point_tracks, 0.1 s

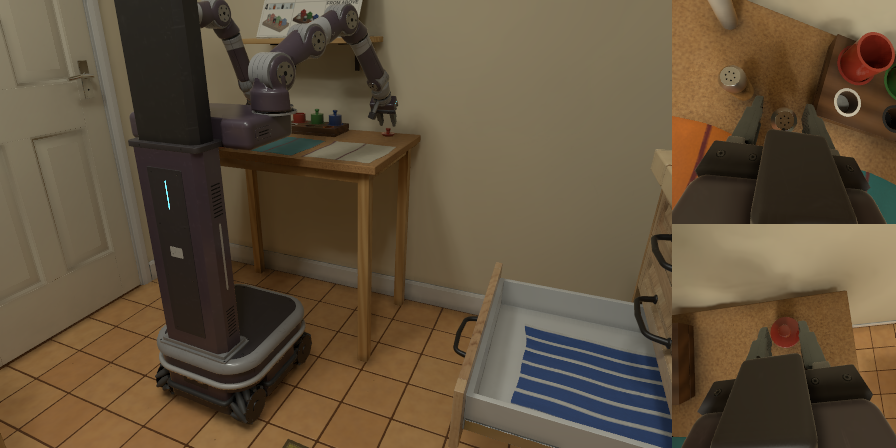R 205 -404 1820, 25 48 84, 92 14 -36, 41. L -288 -430 1935, 19 46 86, 96 9 -26, 57. Base. Camera 1167, -2 -92 -38
0: (381.8, 99.3, 1.719)
1: (379.6, 120.3, 1.831)
2: (394.4, 121.2, 1.809)
10: (256.6, 100.7, 1.831)
11: (274.7, 120.9, 1.925)
12: (257.9, 120.2, 1.945)
base: (0.000, 0.000, 0.000)

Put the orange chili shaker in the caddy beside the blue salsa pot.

0: (382.5, 102.2, 1.731)
1: (380.3, 122.8, 1.843)
2: (395.0, 123.7, 1.822)
10: (256.7, 100.7, 1.831)
11: (274.8, 120.9, 1.925)
12: (258.0, 120.2, 1.945)
